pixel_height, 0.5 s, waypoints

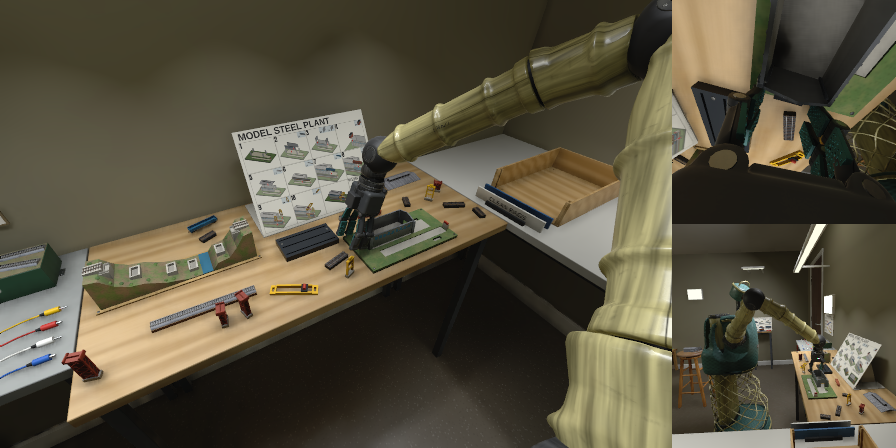R 44 527 626, -27 95 -16, 48 -2 -88, 57. Base. Head -22 38. Camera 573, 0 61 79, 100 0 0

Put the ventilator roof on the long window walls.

R358211102505499492500 B500500500
